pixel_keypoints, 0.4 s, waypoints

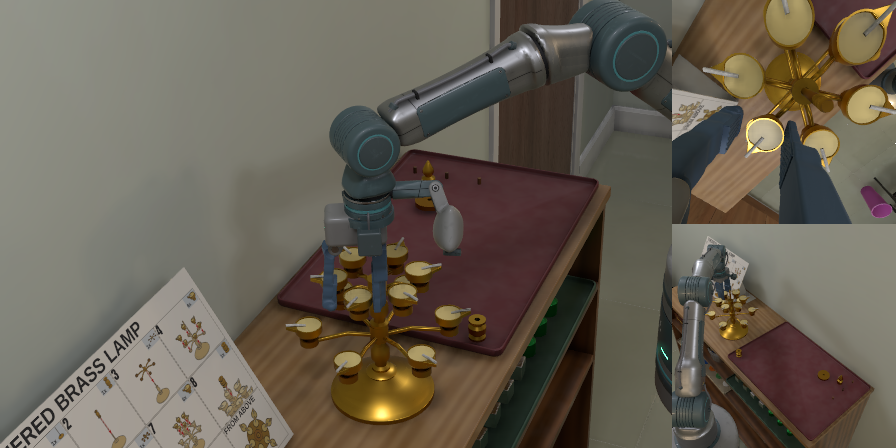R 52 106 1576, 6 86 50, 100 -5 -4, 51. Base. Camera 1961, -6 -86 -51

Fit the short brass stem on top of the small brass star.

R535462488514576489564572489 B500500500
